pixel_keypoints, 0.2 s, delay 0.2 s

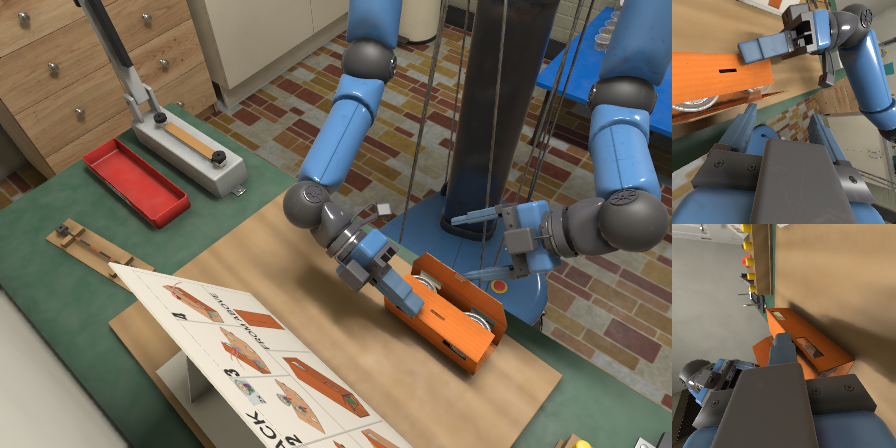R 116 124 753, 72 69 -8, -38 49 78, 0. L 201 36 754, -73 18 66, -20 -98 5, 75. Camera 1573, -7 -62 -78

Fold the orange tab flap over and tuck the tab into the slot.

R518540502579617501571625506 L705516484618489483633580487
